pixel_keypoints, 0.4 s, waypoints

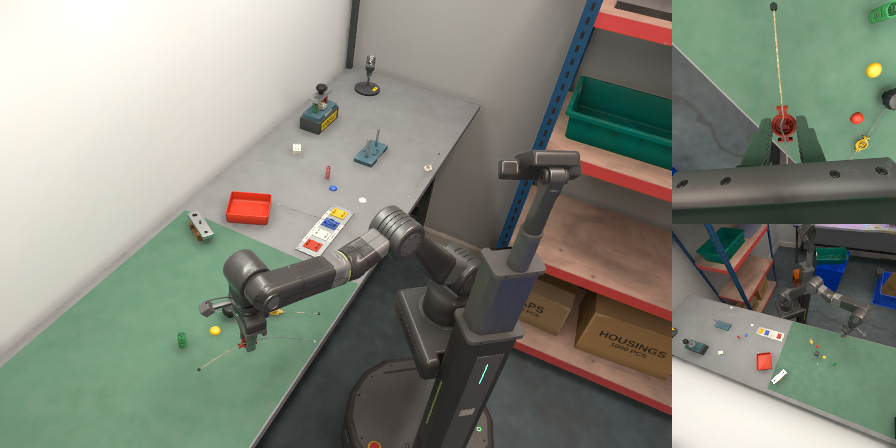R -201 265 1299, -9 75 66, -47 -61 64, 26. Base. Camera 1228, 8 -75 -66

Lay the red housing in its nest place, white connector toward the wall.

R427563542429619547424613531 B500500500
